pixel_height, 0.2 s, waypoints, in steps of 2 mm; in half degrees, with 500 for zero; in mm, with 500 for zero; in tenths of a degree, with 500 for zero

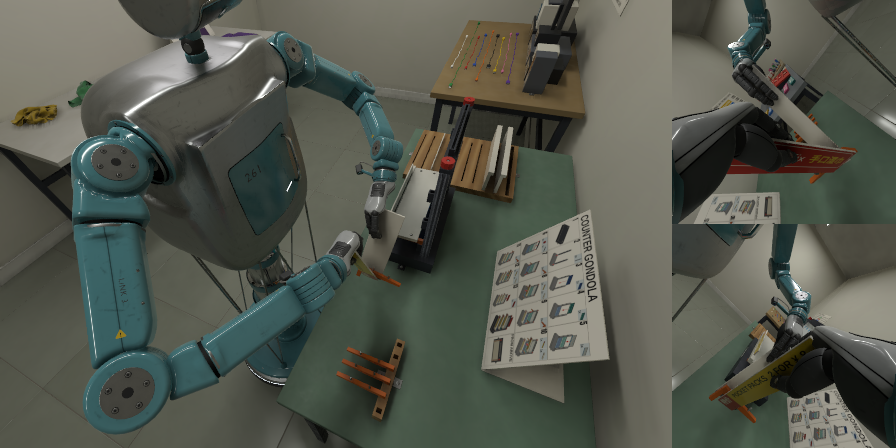R 12 600 441, 28 89 36, 39 -45 80, 0, tips 15 37 124, 24 52 125, 7 51 125. L 78 641 546, 10 94 -33, 35 28 89, 0, tips 15 -38 125, 24 -52 126, 7 -54 125. Base. Camera 1600, -4 74 67, 100 5 0

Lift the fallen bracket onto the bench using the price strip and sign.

R354254500501500499500t501520492i499496498m499494497 L376232480499500500500t504478491i498509497m499509495 B503500500
